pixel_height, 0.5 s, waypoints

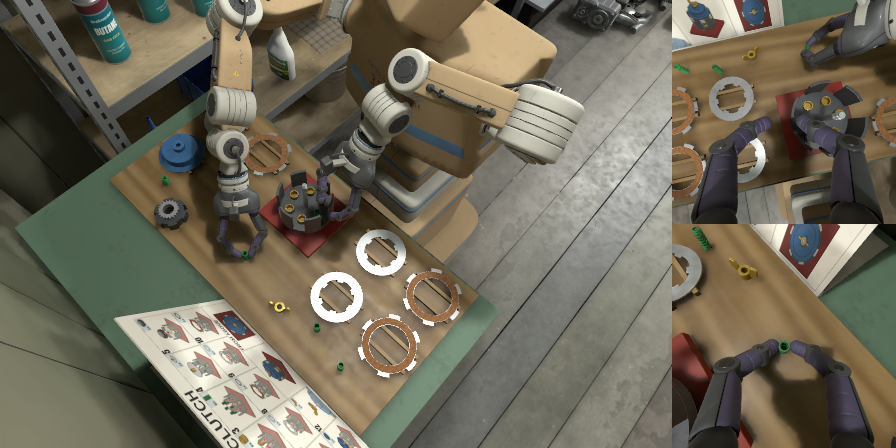R -176 929 387, 7 79 -61, -99 0 -11, 11, tips 0 -14 146, 0 14 147. L 1 814 438, -41 86 -29, -58 0 81, 29, tips 0 23 146, 0 -22 147. Base. Camera 970, 2 90 44, 100 -2 0

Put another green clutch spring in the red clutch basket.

R242240089500500500489t500507497i500489495 L333263144500499499501t500501500i500499500 B500500500
